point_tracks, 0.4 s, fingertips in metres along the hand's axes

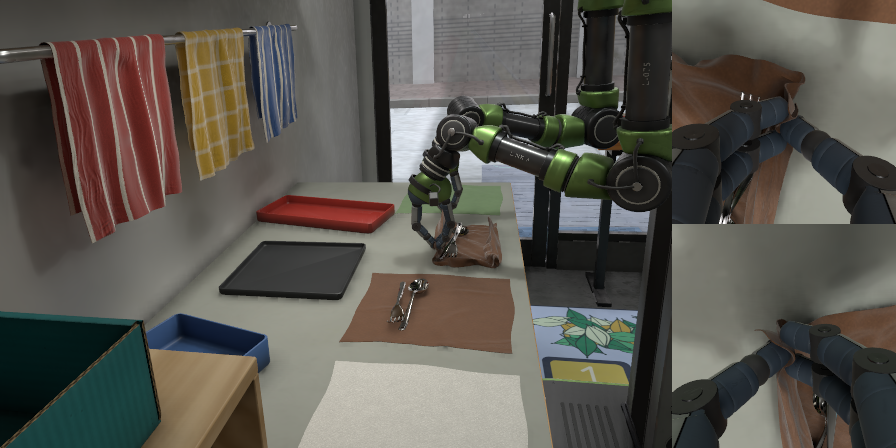R 276 -44 1475, 16 94 31, 94 -6 -33, 0, tips 0 -5 146, 12 6 147, -12 7 147. L 216 34 1264, 17 94 30, -98 12 18, 0, tips 0 6 147, 12 -5 148, -12 -5 147. Base. Camera 515, -6 -94 -33
0: (439.2, 159.3, 1.438)
1: (440.5, 205.8, 1.478)
2: (448.4, 205.2, 1.471)
3 thumb: (0.000, -0.005, 0.146)
4 index: (0.012, 0.006, 0.147)
5 middle: (-0.012, 0.007, 0.147)
10: (428.3, 185.7, 1.228)
11: (430.3, 239.4, 1.266)
12: (439.6, 238.3, 1.262)
13 thumb: (0.000, 0.006, 0.147)
14 index: (0.012, -0.005, 0.148)
15 middle: (-0.012, -0.005, 0.147)
base: (0.000, 0.000, 0.000)

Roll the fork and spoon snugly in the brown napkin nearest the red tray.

0: (439.2, 159.3, 1.438)
1: (440.4, 205.7, 1.479)
2: (448.5, 205.2, 1.472)
3 thumb: (0.000, 0.010, 0.139)
4 index: (0.012, -0.006, 0.142)
5 middle: (-0.012, -0.005, 0.142)
10: (428.3, 185.8, 1.227)
11: (430.2, 239.5, 1.265)
12: (439.5, 238.5, 1.262)
13 thumb: (0.000, -0.011, 0.138)
14 index: (0.012, 0.008, 0.142)
15 middle: (-0.012, 0.008, 0.142)
